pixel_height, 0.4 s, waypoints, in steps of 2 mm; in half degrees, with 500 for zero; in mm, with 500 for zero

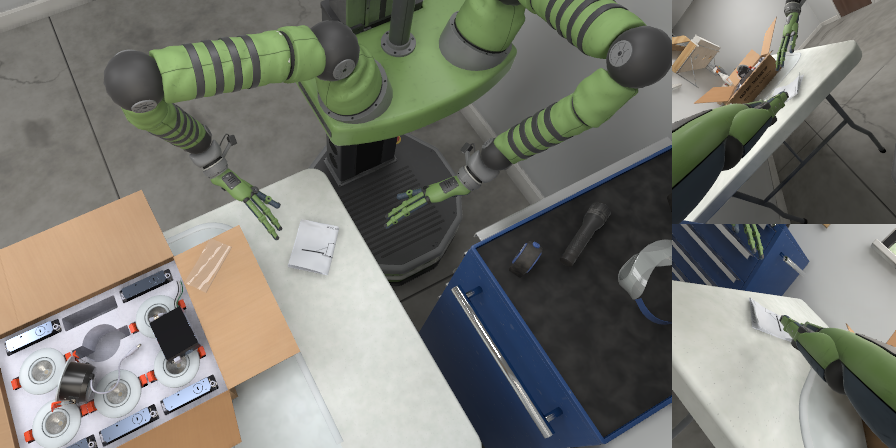R -245 1286 618, 7 97 -25, 73 -22 -65, 31, tips 63 122 84, 27 162 112, 4 174 118. L 243 1258 592, -12 96 -26, 94 19 27, 31, tips 63 -122 85, 27 -163 112, 4 -173 119. Camera 2061, 0 91 42, 100 0 0

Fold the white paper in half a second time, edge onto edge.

R251213385500499500499i500500500m500500499 L391224391499511495499t501500500i500500500m500500500
